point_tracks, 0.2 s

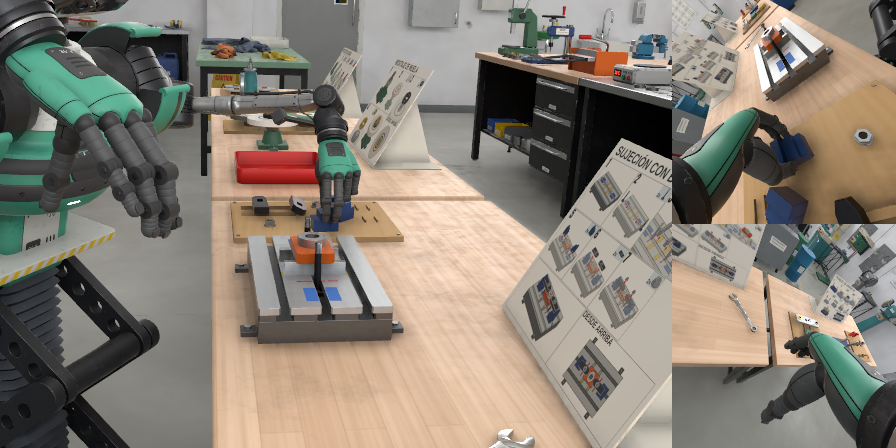R -190 -14 678, -4 96 28, 93 14 -34, 96, tips 15 -12 123, 21 106 124, 4 106 125, -13 107 122, -28 104 102. L -16 -23 1555, -4 96 28, -21 -28 94, 34, tips 15 -22 124, 23 -70 125, 6 -70 125, -10 -40 61, -21 -39 55. Base. Camera 437, 4 -96 -27
0: (100.3, 60.5, 0.645)
1: (50.2, 198.0, 0.698)
2: (166.5, 215.8, 0.659)
3: (0.015, -0.012, 0.123)
4: (0.021, 0.106, 0.124)
5: (0.004, 0.106, 0.125)
6: (-0.013, 0.107, 0.122)
7: (-0.028, 0.104, 0.102)
10: (329.5, 149.3, 1.522)
11: (324.1, 207.5, 1.581)
12: (329.6, 215.0, 1.530)
13: (0.015, -0.022, 0.124)
14: (0.023, -0.070, 0.125)
15: (0.006, -0.070, 0.125)
16: (-0.010, -0.040, 0.061)
17: (-0.021, -0.039, 0.055)
base: (0.000, 0.000, 0.000)

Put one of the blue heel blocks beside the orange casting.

0: (100.5, 60.6, 0.645)
1: (50.4, 198.0, 0.698)
2: (166.6, 215.8, 0.659)
10: (329.6, 147.4, 1.521)
11: (324.9, 206.7, 1.573)
12: (329.0, 212.0, 1.536)
13: (0.018, -0.057, 0.112)
14: (0.021, -0.052, 0.119)
15: (0.005, -0.053, 0.118)
16: (-0.010, -0.040, 0.058)
17: (-0.021, -0.039, 0.053)
